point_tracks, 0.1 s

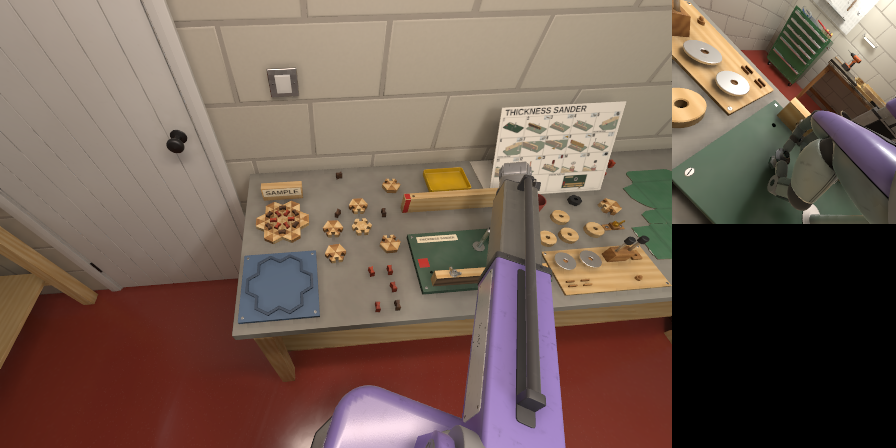R 533 69 945, 0 60 80, 27 77 -58, 0, tips 18 32 104, 19 62 105, 7 32 72, -8 28 66, -17 31 57. Base. Camera 831, 0 -60 -80
0: (529.9, 221.7, 0.849)
1: (508.3, 243.0, 0.951)
2: (512.3, 248.4, 0.939)
3: (0.018, 0.032, 0.104)
4: (0.019, 0.062, 0.105)
5: (0.007, 0.032, 0.072)
6: (-0.008, 0.028, 0.066)
7: (-0.017, 0.031, 0.057)
base: (0.000, 0.000, 0.000)

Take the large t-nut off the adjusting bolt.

0: (530.0, 222.4, 0.850)
1: (507.7, 243.7, 0.951)
2: (512.4, 248.9, 0.940)
3: (0.018, 0.034, 0.102)
4: (0.019, 0.057, 0.102)
5: (0.007, 0.033, 0.070)
6: (-0.008, 0.028, 0.063)
7: (-0.016, 0.031, 0.057)
